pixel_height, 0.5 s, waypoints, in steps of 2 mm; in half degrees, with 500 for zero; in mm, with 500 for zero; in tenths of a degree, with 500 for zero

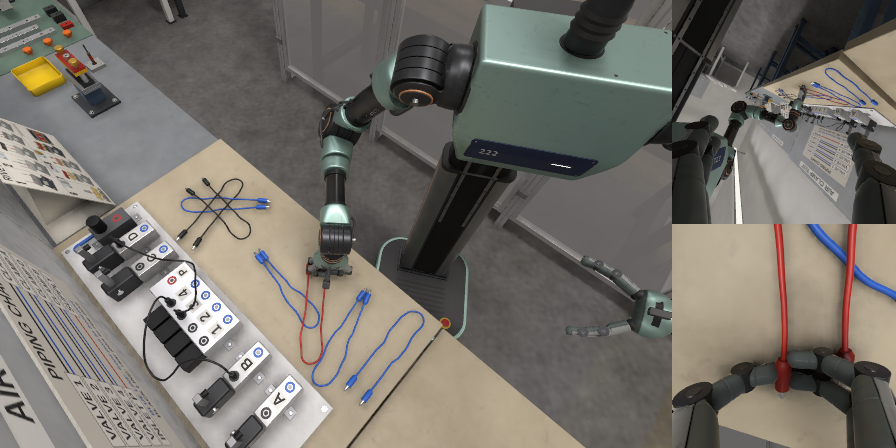R -2 963 408, -7 99 7, -99 -8 10, 7, tips 0 -13 127, 12 11 129, -12 11 130. L 527 717 257, -83 35 43, -30 36 -88, 126, tips 0 75 145, 12 -74 147, -12 -74 147. Base. Camera 1780, 2 86 51, 100 -2 0

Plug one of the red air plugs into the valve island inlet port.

R330269422499512485493t500514493i500487494m500486493 L581295532 B500500500
